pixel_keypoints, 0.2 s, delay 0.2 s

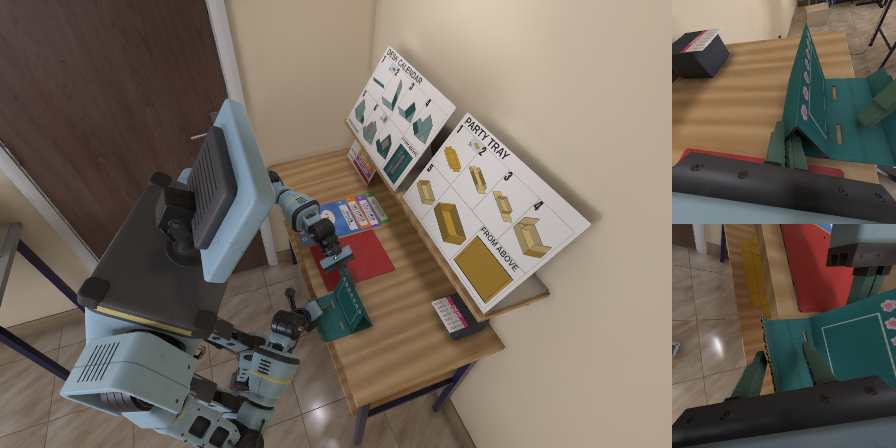R -57 287 1205, 37 3 93, 74 -62 -27, 50. L 52 205 1234, 48 88 1, -88 48 4, 2. Base. Camera 1106, 0 -66 -75

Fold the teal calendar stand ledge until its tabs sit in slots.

R464637493478630493491612486 L497542500512590500516587500 B500500500
